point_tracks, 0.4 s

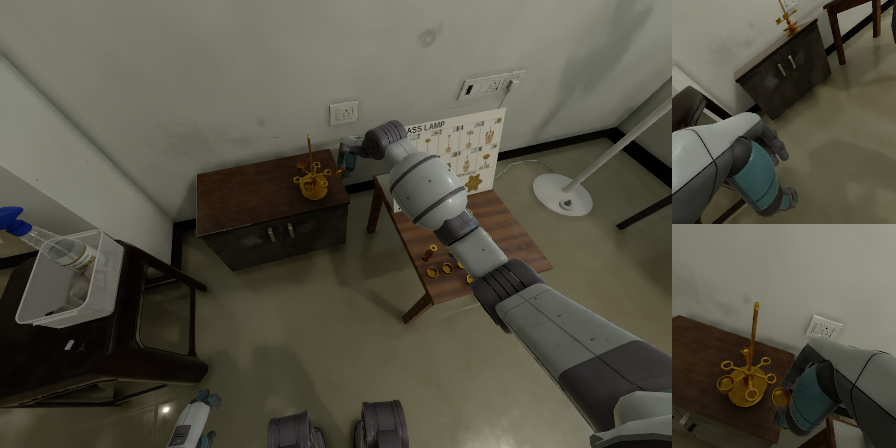R 22 -187 877, -27 56 79, -21 -83 52, 15, tips 22 32 153, 23 81 154, 9 55 78. L -339 538 699, 0 54 84, 12 84 -53, 45, tips 21 -25 153, 30 -91 154, 6 -91 154. Base. Head -7 58. Camera 1214, 0 -53 -85
0: (352.8, 140.6, 0.783)
1: (342.7, 172.6, 0.868)
2: (340.4, 165.2, 0.887)
3: (0.022, 0.032, 0.153)
4: (0.023, 0.081, 0.154)
5: (0.009, 0.055, 0.078)
10: (190.5, 424.9, 0.598)
11: (209.7, 434.3, 0.682)
12: (213.0, 404.5, 0.716)
13: (0.021, -0.025, 0.153)
14: (0.030, -0.091, 0.154)
15: (0.006, -0.091, 0.154)
base: (0.000, 0.000, 0.000)
head: (-0.122, 1.014)

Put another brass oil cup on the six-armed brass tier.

0: (339.8, 140.4, 0.794)
1: (330.4, 170.4, 0.883)
2: (329.2, 166.3, 0.894)
3: (0.022, 0.042, 0.151)
4: (0.024, 0.072, 0.152)
10: (190.3, 425.0, 0.598)
11: (209.7, 434.3, 0.682)
12: (213.0, 404.5, 0.716)
head: (-0.119, 1.014)
